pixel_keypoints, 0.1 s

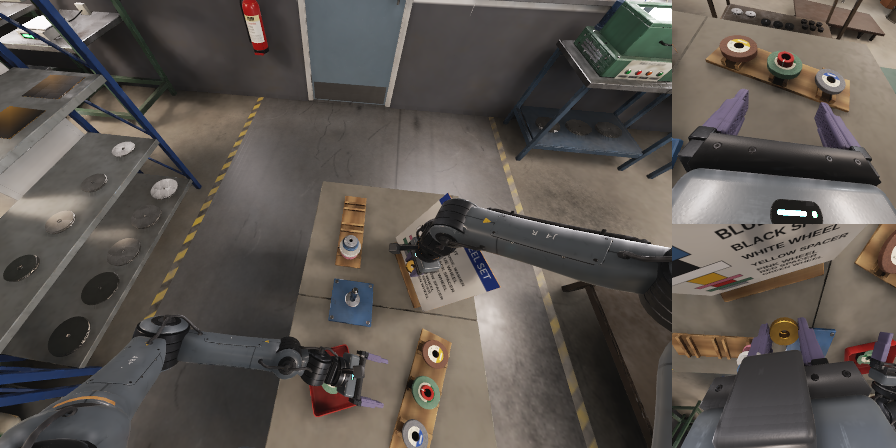R 241 133 700, 0 49 87, 13 87 -48, 39. L 126 453 645, 86 41 31, -23 85 -47, 94. Base. Camera 858, 0 -49 -87

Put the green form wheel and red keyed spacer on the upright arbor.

R589540500573550496578573503 L524712529555768507563701504 B500500500
